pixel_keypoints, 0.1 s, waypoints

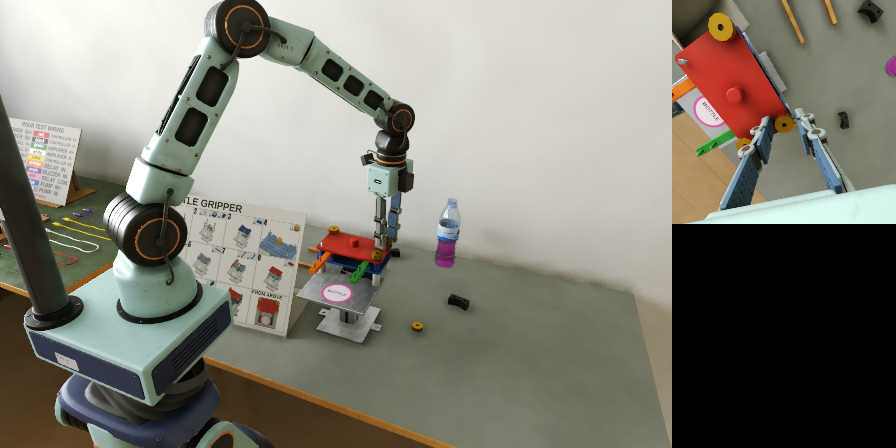R 118 29 1054, 0 89 46, 64 -36 68, 35. Base. Camera 743, 0 -89 -46

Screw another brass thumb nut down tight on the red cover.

R552447499549525495551509504 B500501500
